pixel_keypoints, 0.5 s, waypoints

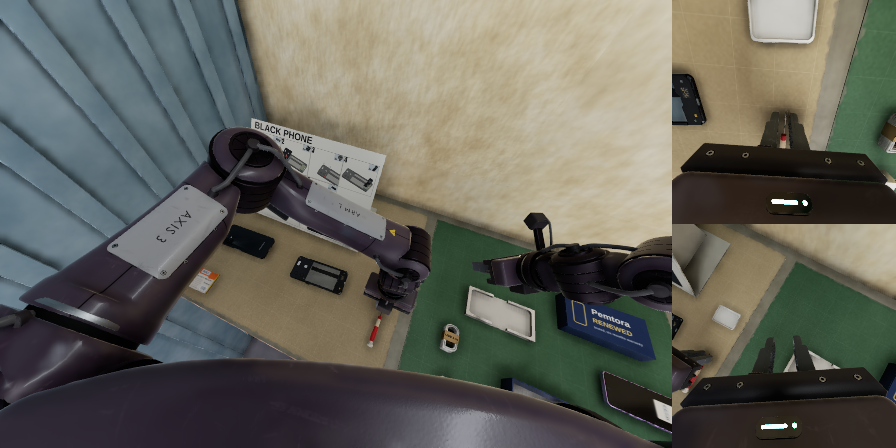R 344 95 553, -9 11 99, 99 -13 10, 25. L 127 215 636, 1 57 82, 90 35 -26, 14. Base. Head 5 54. Camera 1512, 0 -59 -81

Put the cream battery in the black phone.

R693566500 L521587476533618476505599494 B500500500 E501500
